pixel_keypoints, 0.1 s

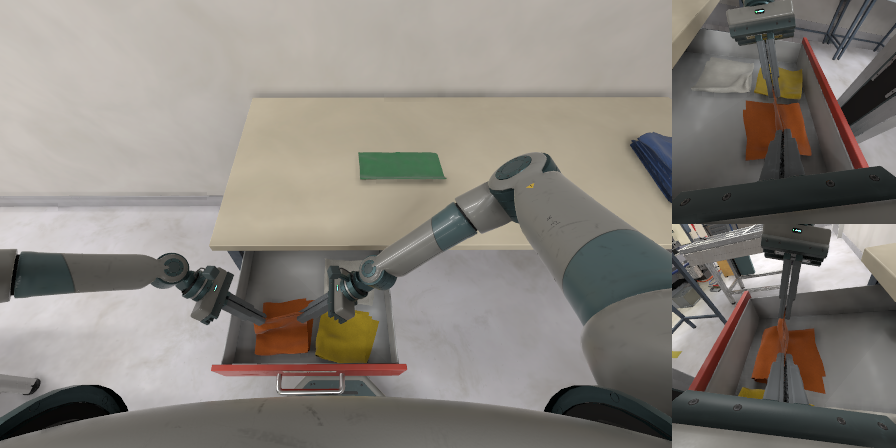R -90 252 762, -73 53 42, 0 -62 78, 3. L -205 254 749, 68 57 46, 0 62 -78, 3. Base. Head 0 55. Camera 1510, 0 -57 -82

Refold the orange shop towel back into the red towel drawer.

R499597547468629545469622536 L390599546426633544426627536 B500500500
